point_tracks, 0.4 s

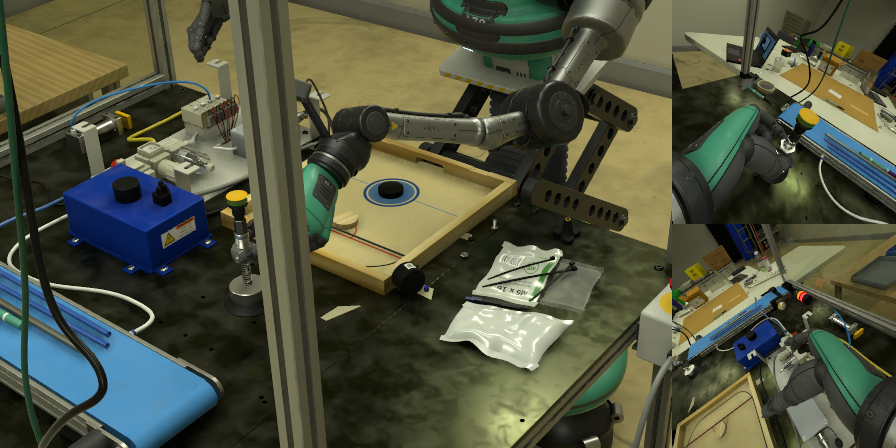R -170 -299 1781, 18 90 -40, -98 21 4, 96, tips 15 -12 123, 21 106 124, 4 106 125, -13 107 122, -28 104 102. L -113 28 1383, -78 58 21, -15 -51 84, 12, tips 14 -28 124, 15 -66 125, 7 -44 63, -10 -42 57, -22 -41 51. Camera 1672, -6 -85 -53
0: (220.4, -20.6, 1.829)
1: (265.3, 31.2, 1.778)
2: (196.0, 46.9, 1.783)
3: (0.015, -0.012, 0.123)
4: (0.021, 0.106, 0.124)
5: (0.004, 0.106, 0.125)
6: (-0.013, 0.107, 0.122)
7: (-0.028, 0.104, 0.102)
10: (319.4, 189.2, 1.358)
11: (244.4, 238.6, 1.397)
12: (246.5, 252.1, 1.370)
13: (0.014, -0.028, 0.124)
14: (0.015, -0.066, 0.125)
15: (0.007, -0.044, 0.063)
16: (-0.010, -0.042, 0.057)
17: (-0.022, -0.041, 0.051)

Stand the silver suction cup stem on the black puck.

0: (220.7, -20.9, 1.829)
1: (265.5, 31.0, 1.778)
2: (196.2, 46.7, 1.783)
10: (359.4, 157.0, 1.406)
11: (288.4, 198.5, 1.461)
12: (286.4, 206.2, 1.444)
13: (0.018, -0.049, 0.118)
14: (0.018, -0.045, 0.118)
15: (0.007, -0.045, 0.063)
16: (-0.011, -0.042, 0.057)
17: (-0.021, -0.041, 0.051)
